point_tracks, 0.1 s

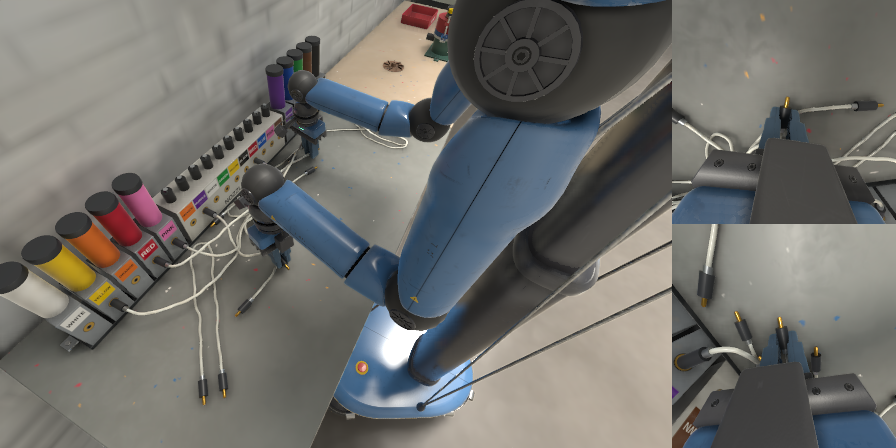R -76 -225 966, 3 52 85, 76 55 -36, 14. L -128 79 721, 1 66 75, -74 51 -44, 14. Base. Camera 1507, 5 -60 -80
0: (306.4, 119.3, 0.864)
1: (306.5, 147.9, 0.972)
2: (314.5, 153.0, 0.960)
10: (271.5, 222.8, 0.631)
11: (273.7, 261.3, 0.713)
12: (285.8, 253.1, 0.728)
base: (0.000, 0.000, 0.000)

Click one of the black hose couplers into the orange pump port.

0: (312.4, 120.2, 0.847)
1: (317.1, 149.7, 0.954)
2: (320.6, 153.4, 0.945)
10: (267.2, 211.6, 0.596)
11: (270.0, 249.8, 0.684)
12: (277.9, 245.4, 0.693)
